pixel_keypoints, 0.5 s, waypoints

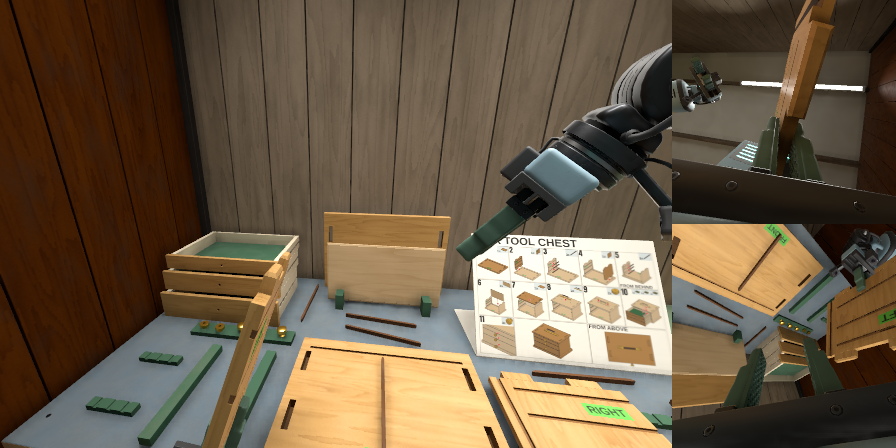R 172 27 322, -52 67 54, -67 7 -74, 41. L -127 226 323, 31 -95 2, -95 -31 -9, 12. Base. Head -4 17. Camera 493, 0 -96 -29

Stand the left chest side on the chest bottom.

R740421468647542447622527471 L434890427483773443498781455 B500500500
